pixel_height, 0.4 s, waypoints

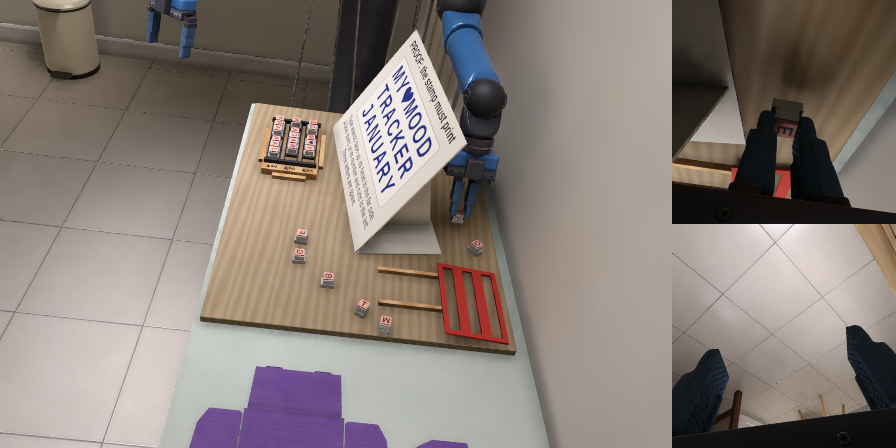R -311 713 1368, -14 97 -21, 83 0 -55, 94. L 347 773 936, -2 94 -35, 100 0 -5, 17. Base. Camera 839, 8 67 74, 99 -12 0

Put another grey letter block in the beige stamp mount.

R167044127500500500500 L452169102511516502483 B500500500
